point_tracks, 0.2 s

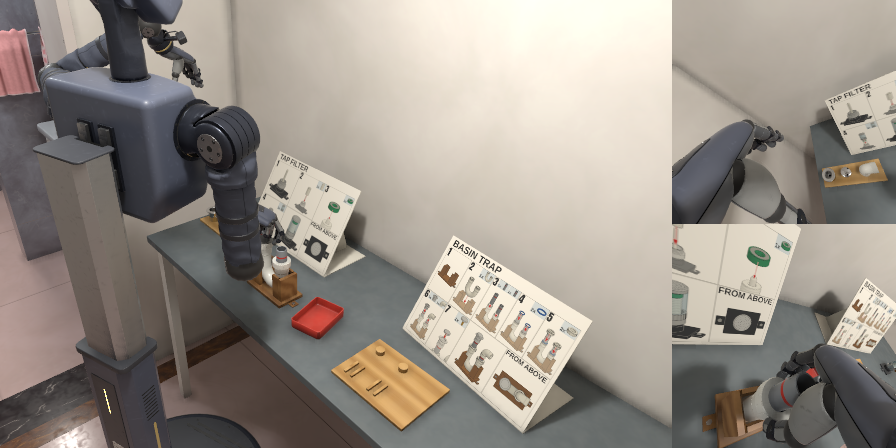R -214 47 1587, -3 86 50, 100 1 4, 47, tips 16 14 124, 24 77 126, 6 76 125, -10 43 56, -22 42 51. L -454 -413 1607, -3 87 50, -48 42 -77, 96, tips 15 12 123, 21 -106 124, 4 -106 125, -13 -107 122, -28 -104 102. Base. Camera 1001, 3 -87 -50
0: (262.2, 203.3, 1.527)
1: (252.5, 238.5, 1.586)
2: (274.9, 238.7, 1.589)
3: (0.016, 0.014, 0.124)
4: (0.024, 0.077, 0.126)
5: (0.006, 0.076, 0.125)
6: (-0.010, 0.043, 0.056)
7: (-0.022, 0.042, 0.051)
10: (180.9, 46.1, 1.547)
11: (171.7, 91.4, 1.563)
12: (198.4, 82.8, 1.652)
13: (0.015, 0.012, 0.123)
14: (0.021, -0.106, 0.124)
15: (0.004, -0.106, 0.125)
16: (-0.013, -0.107, 0.122)
17: (-0.028, -0.104, 0.102)
base: (0.000, 0.000, 0.000)

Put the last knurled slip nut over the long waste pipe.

0: (262.7, 203.6, 1.528)
1: (255.4, 238.8, 1.587)
2: (272.7, 239.1, 1.589)
3: (0.016, 0.031, 0.122)
4: (0.023, 0.068, 0.124)
5: (0.006, 0.066, 0.122)
7: (-0.021, 0.041, 0.051)
10: (181.2, 46.1, 1.547)
11: (171.9, 91.4, 1.562)
12: (198.7, 82.8, 1.651)
